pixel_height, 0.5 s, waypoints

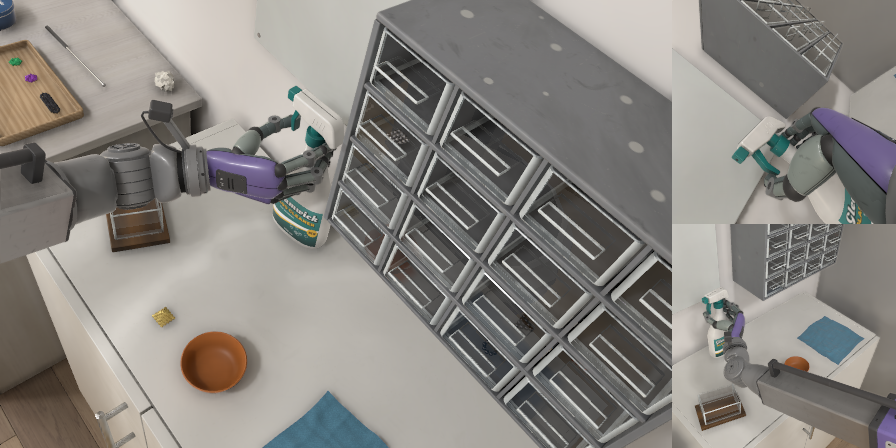R 59 569 583, 67 -6 74, 73 -7 -67, 55, tips 15 15 122, 21 87 123, 4 83 123, -13 82 119, -28 84 106. Camera 760, 14 78 61, 98 -17 0

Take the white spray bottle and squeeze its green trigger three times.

R302118216491500491483t500504499i500495500m500498499r500499500l500506499
